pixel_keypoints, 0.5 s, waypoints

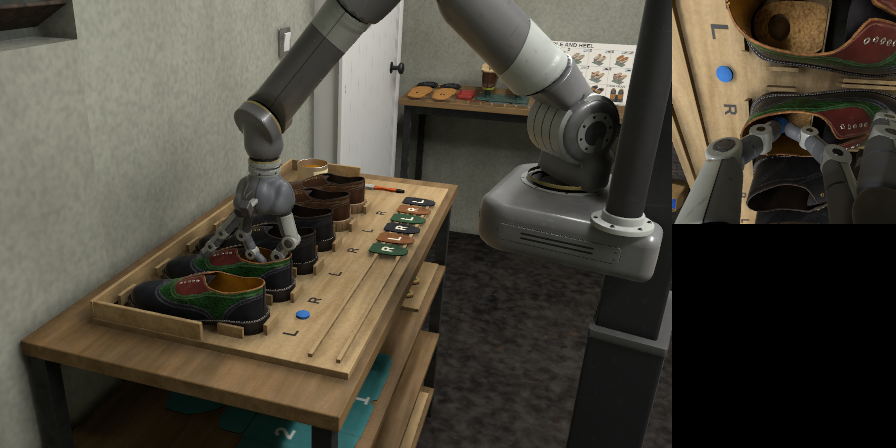R -136 66 1262, -2 92 38, -95 -14 29, 3, tips 0 -15 176, 30 118 163, 0 11 178, -30 115 165. Base. Camera 641, 2 -92 -39

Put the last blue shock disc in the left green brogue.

R429444492437533491423529493t500496500i500507494m500506500r500509492 B501500500
